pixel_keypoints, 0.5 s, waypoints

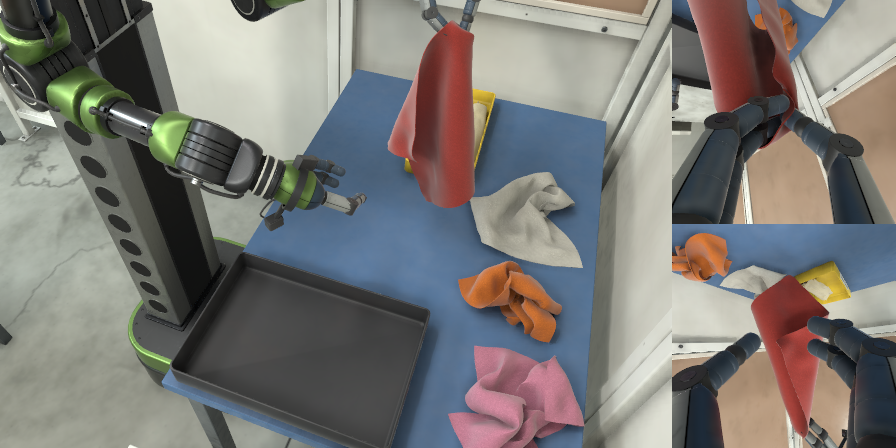R 16 -59 868, 65 -2 76, -61 -60 52, 42, tips 0 -30 145, 12 29 147, -12 29 147. L 189 -299 827, 35 89 29, 94 -34 -9, 0, tips 0 5 146, 12 -4 146, -12 -5 148. Base. Camera 892, 0 -66 -75

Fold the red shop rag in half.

R456440500522461499496427501t500500500i500500500m500500500 L598113500t500476485i500517492m500521488 B500500500
